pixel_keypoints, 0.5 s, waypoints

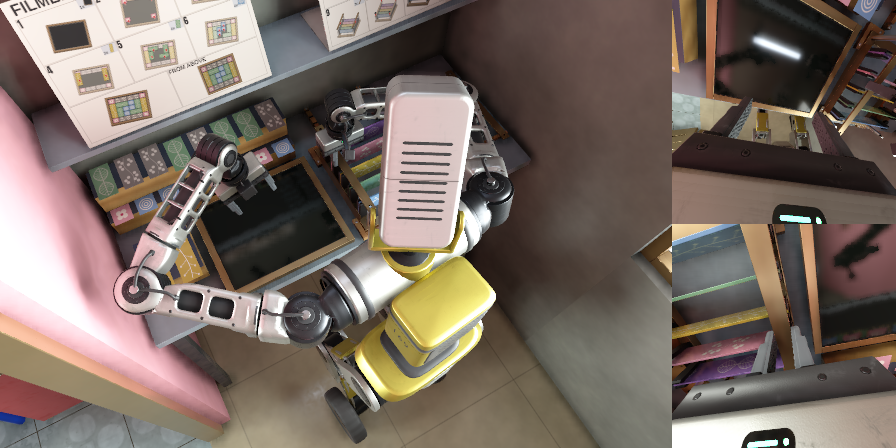R 10 -171 1337, 1 46 89, -88 42 -21, 21. L -186 -62 1162, 20 36 91, 80 -59 6, 85. Base. Camera 2049, -1 -46 -89

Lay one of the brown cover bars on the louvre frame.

R503365510507404508500408511 L398423500 B500500500
